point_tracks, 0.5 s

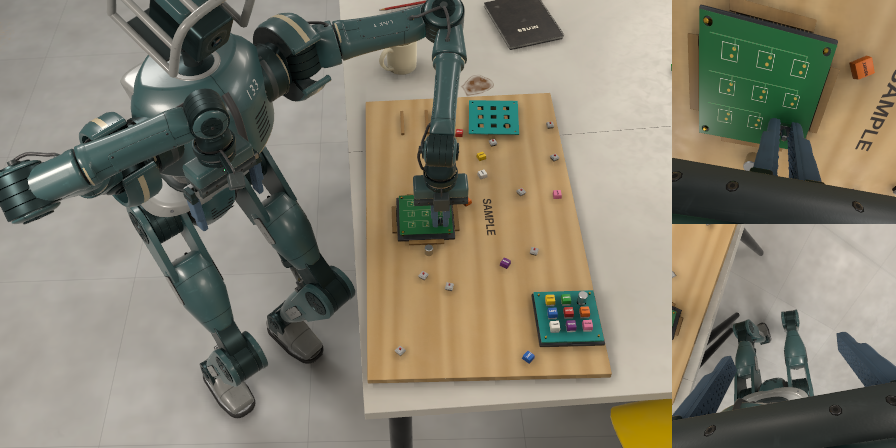R -183 -35 1471, 8 65 76, -75 54 -38, 110. L 225 -8 1836, 9 65 75, 100 -4 -9, 11. Base. Camera 1450, -8 -65 -76
0: (216.0, 153.6, 1.380)
1: (258.6, 183.2, 1.496)
2: (198.5, 223.4, 1.446)
10: (439.5, 180.7, 1.746)
11: (446.6, 219.0, 1.835)
12: (432.2, 219.5, 1.838)
base: (0.000, 0.000, 0.000)

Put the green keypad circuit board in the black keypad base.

10: (439.5, 183.9, 1.753)
11: (444.1, 221.9, 1.843)
12: (434.7, 222.3, 1.844)
